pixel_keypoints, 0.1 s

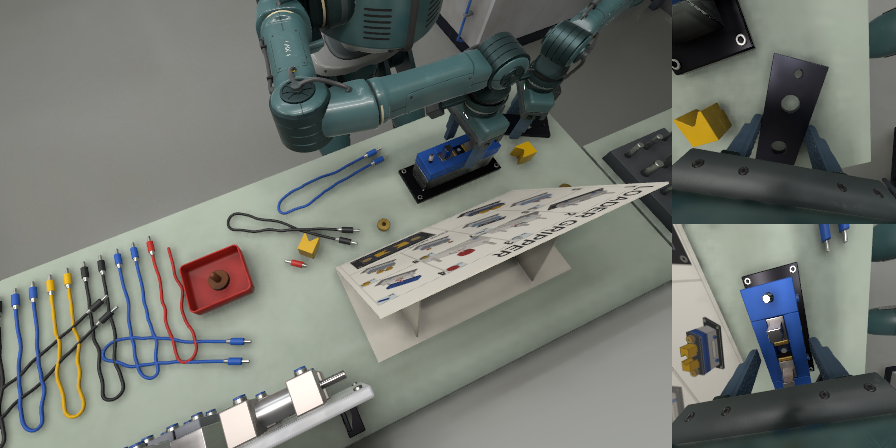R 253 -154 696, 5 41 91, -40 -83 39, 68. L 419 -239 808, 3 41 91, 11 -91 40, 59. Base. Camera 667, -4 -41 -91

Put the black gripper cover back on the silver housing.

R645304445633389463616359445 L701288500674330498677365502 B500500500
